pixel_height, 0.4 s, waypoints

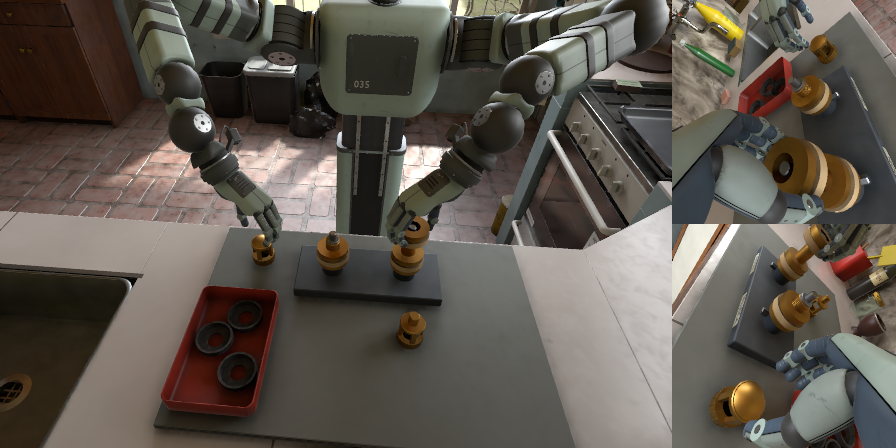R -133 515 534, 0 100 0, 86 0 -50, 52, tips 12 7 105, 18 72 105, 3 72 105, -11 72 102. L 131 469 486, -1 100 0, 94 1 35, 51, tips 12 -9 105, 18 -72 106, 3 -72 105, -11 -67 102. Base. Camera 610, 1 69 73, 100 -1 0

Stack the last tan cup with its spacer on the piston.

R258227094500500500501t500500500i500500500m500500500r500500500 L410237121500500500486t501482498i499511500m500506500r500501500 B500500500
